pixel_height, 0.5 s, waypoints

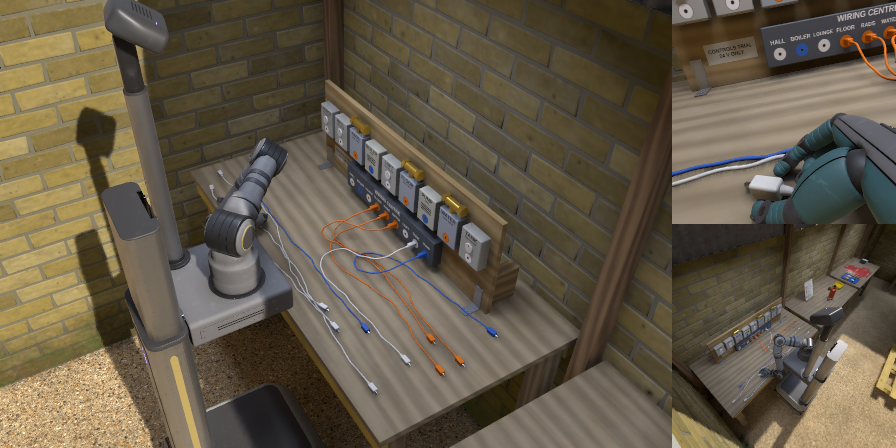R -273 1306 1649, -4 58 82, 100 0 5, 16, tips 13 19 105, 13 57 106, 5 36 63. Base. Camera 1318, -1 63 78, 100 1 0

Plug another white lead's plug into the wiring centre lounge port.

R256216012500500500487t500509500i500490500m500500500 B500500500
